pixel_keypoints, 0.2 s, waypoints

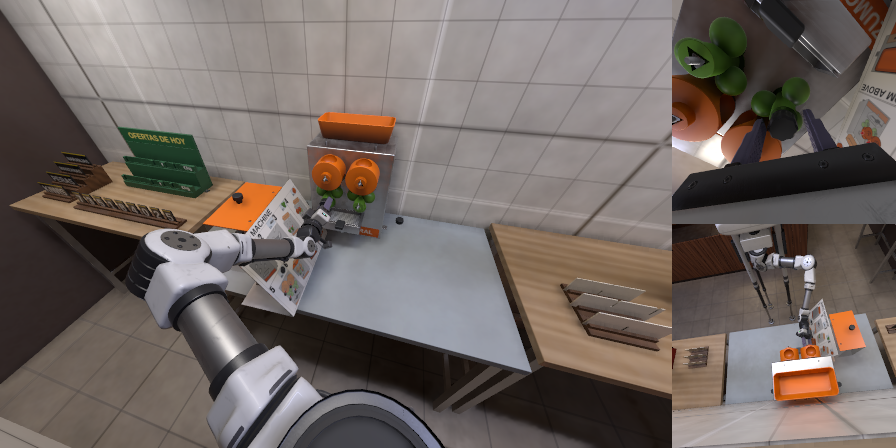R -43 -71 834, 27 -63 73, -60 48 64, 52. Base. Camera 715, 0 -76 -65

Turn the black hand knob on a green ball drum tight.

R476500499488458497486481501 B500500500
